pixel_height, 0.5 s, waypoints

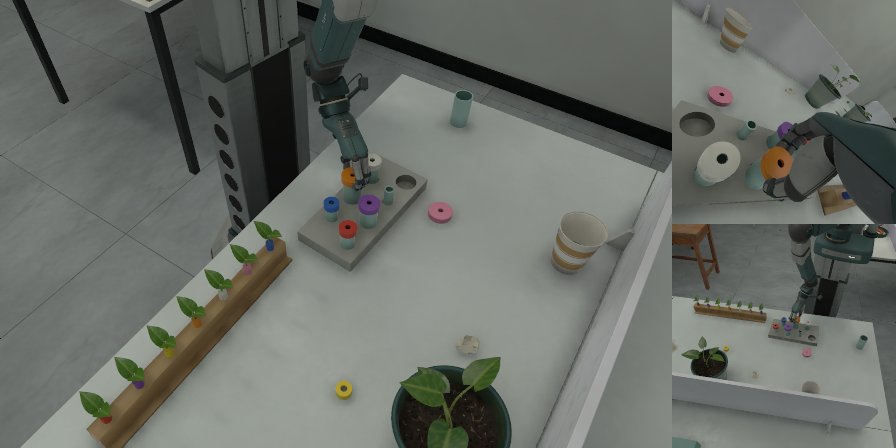R 37 839 850, 1 100 -3, 39 -3 -92, 43, tips 14 17 124, 24 75 126, 6 76 125. Base. Camera 938, 0 76 65, 100 0 0

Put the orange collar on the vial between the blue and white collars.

R352175096503500501509t500494500i500506500m500506500
